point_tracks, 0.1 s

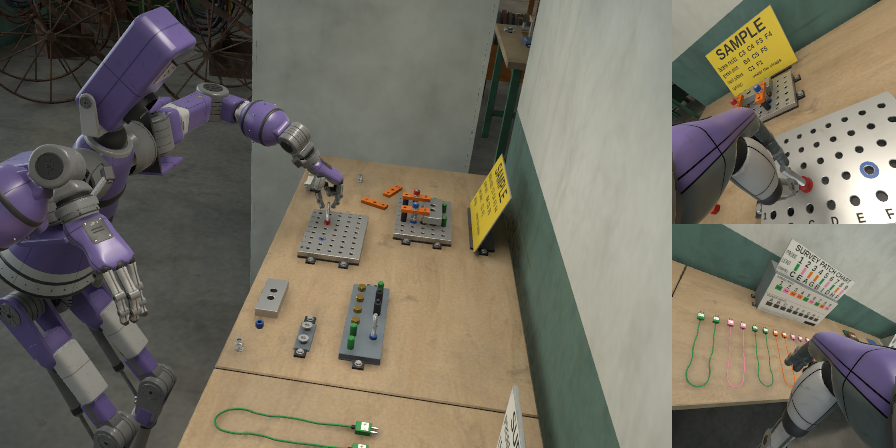R -351 115 1059, -7 87 48, 76 36 -55, 96, tips 15 -12 123, 21 106 124, 4 106 125, -13 107 122. L -23 -57 1901, -8 88 48, -99 0 -16, 7, tips 15 -31 124, 15 -63 125, 6 -43 74, -10 -40 66. Base. Camera 954, 7 -87 -48
0: (109.2, 229.8, 1.001)
1: (96.5, 279.8, 1.091)
2: (138.0, 310.1, 1.027)
3: (0.015, -0.012, 0.123)
4: (0.021, 0.106, 0.124)
5: (0.004, 0.106, 0.125)
6: (-0.013, 0.107, 0.122)
10: (330.0, 165.0, 1.844)
11: (322.3, 203.1, 1.899)
12: (331.7, 203.2, 1.903)
13: (0.015, -0.031, 0.124)
14: (0.015, -0.063, 0.125)
15: (0.006, -0.043, 0.074)
16: (-0.010, -0.040, 0.066)
base: (0.000, 0.000, 0.000)

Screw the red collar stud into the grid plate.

0: (109.4, 230.0, 1.001)
1: (96.6, 280.0, 1.091)
2: (138.2, 310.3, 1.028)
10: (330.6, 165.0, 1.844)
11: (323.7, 204.0, 1.894)
12: (331.7, 202.2, 1.908)
13: (0.016, -0.031, 0.124)
14: (0.016, -0.062, 0.125)
16: (-0.010, -0.040, 0.065)
